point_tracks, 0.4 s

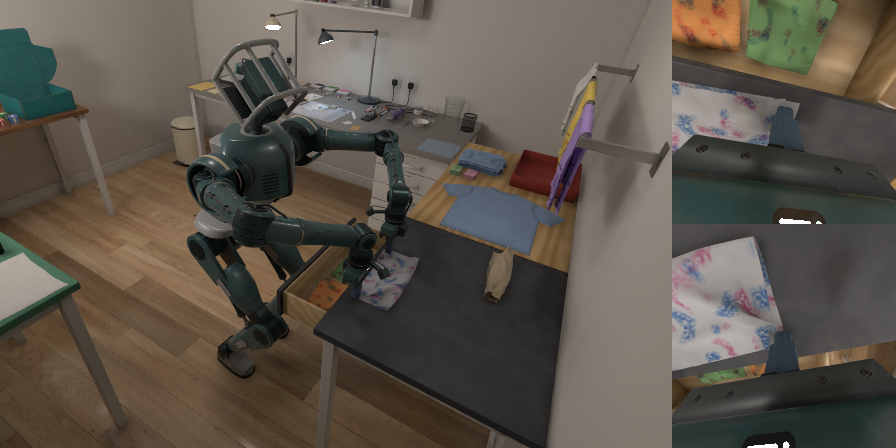R 60 207 1152, -5 83 56, -50 46 -73, 0. L 182 87 1340, -7 83 56, 50 -45 74, 0. Base. Camera 1592, 6 -82 -57
0: (358.8, 261.7, 1.085)
1: (356.8, 291.0, 1.159)
2: (353.7, 295.0, 1.145)
10: (393.3, 219.2, 1.273)
11: (389.0, 246.8, 1.347)
12: (386.6, 249.7, 1.333)
base: (0.000, 0.000, 0.000)

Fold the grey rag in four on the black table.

0: (358.9, 262.0, 1.085)
1: (356.8, 291.3, 1.160)
2: (353.6, 295.4, 1.145)
10: (393.6, 219.1, 1.276)
11: (389.3, 246.5, 1.351)
12: (386.9, 249.4, 1.336)
